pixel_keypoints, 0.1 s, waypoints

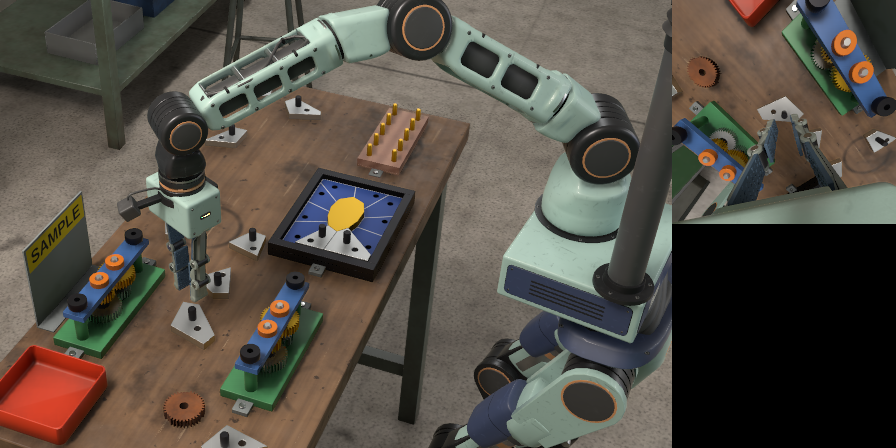R -218 86 1558, -3 78 62, -71 -46 54, 25. Base. Camera 1126, 3 -79 -62

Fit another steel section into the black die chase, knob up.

R349495503364600503345578503 B500500500
